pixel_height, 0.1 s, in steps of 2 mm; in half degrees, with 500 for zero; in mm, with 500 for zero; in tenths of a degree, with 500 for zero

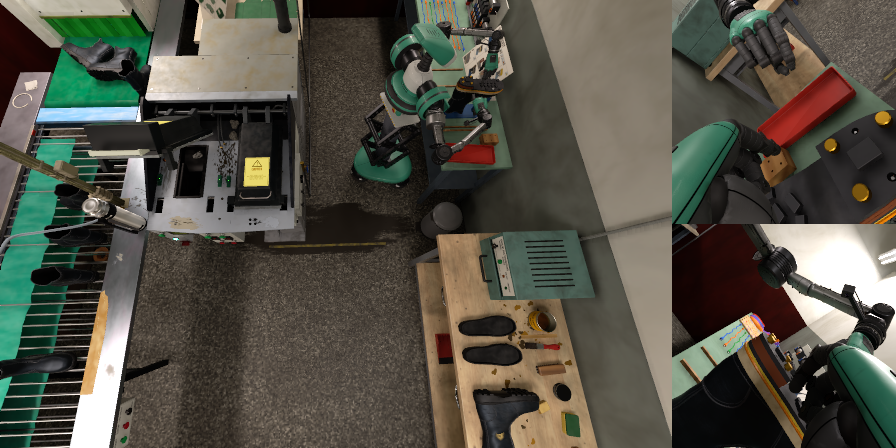R 881 1382 1172, 20 78 59, -26 -54 80, 34, tips 15 13 110, 15 80 111, 6 44 74, -10 40 66, -21 39 60. L 946 1348 1358, 7 100 -1, 5 1 100, 70, tips 15 12 123, 15 -103 125, 6 -44 77, -10 -40 71, -21 -38 70. Base. Camera 2448, 1 96 27, 100 -1 0

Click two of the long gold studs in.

R472104533500500500501t500500500i500501500m500500500r500500500l500500500 L481076550500500500499t500499500i500497500m500500497r500500496l500499492 B500500500
